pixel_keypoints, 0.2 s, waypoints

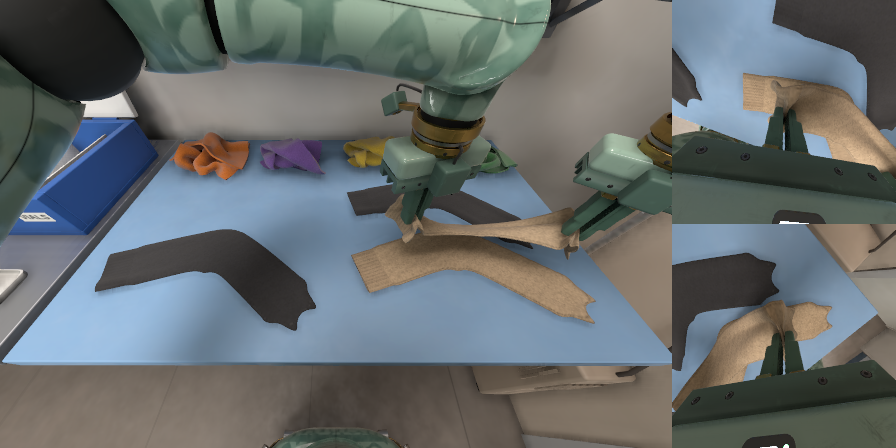R 352 6 325, 0 64 77, 79 47 -38, 5. L 117 -16 345, 1 65 76, 96 -21 17, 5. Base. Head 0 50. Camera 1167, 0 -64 -77

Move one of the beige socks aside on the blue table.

R812414576720505551736514559 L595390567577487549565491551 B500500500
